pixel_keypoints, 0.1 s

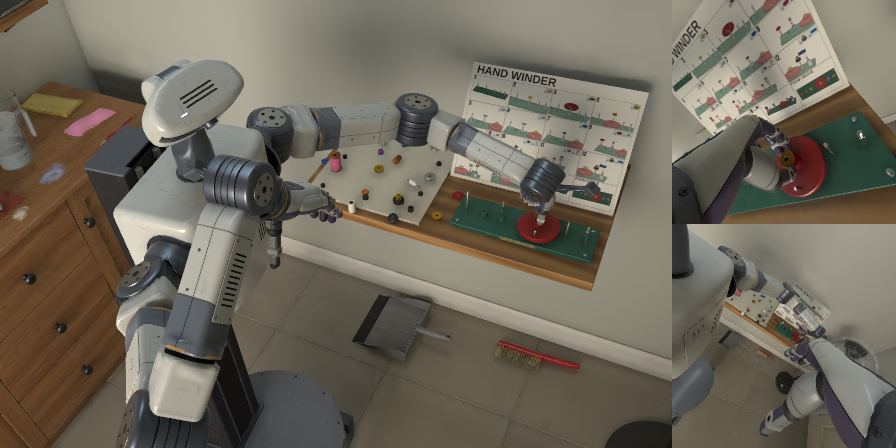R -61 19 1032, 8 71 70, 53 -63 57, 96, tips 15 -12 123, 21 106 124, 4 106 125, -13 107 122, -28 104 102. L 486 -22 1570, 9 71 70, -26 69 -67, 20, tips 15 -28 124, 24 -62 125, 6 -63 125, -10 -40 66, -21 -39 59. Base. Camera 1186, -9 -71 -70

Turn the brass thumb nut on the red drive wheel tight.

R450430500t500500500 L709427500700489505705480495t501490497i499506499m500504498r500500497l501500497 B500500500
